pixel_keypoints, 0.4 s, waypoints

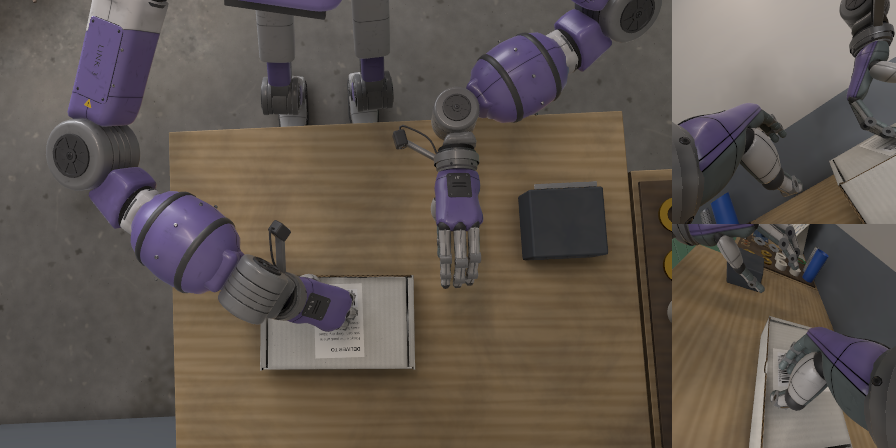R -21 103 1152, -8 -4 100, 91 40 9, 36, tips 15 21 124, 20 72 125, 4 73 125, -13 73 122. L 162 59 1100, 1 90 44, 0 -44 90, 70, tips 15 -4 125, 21 -89 126, 4 -89 125, -13 -89 121. Base. Camera 2057, -1 -10 -99

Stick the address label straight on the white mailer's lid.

R458607464433574469485617468t500483500i501518500m500517500r500517500 L612448500605539498611580502t500499500i500500500m500500500r500500500 B499500500
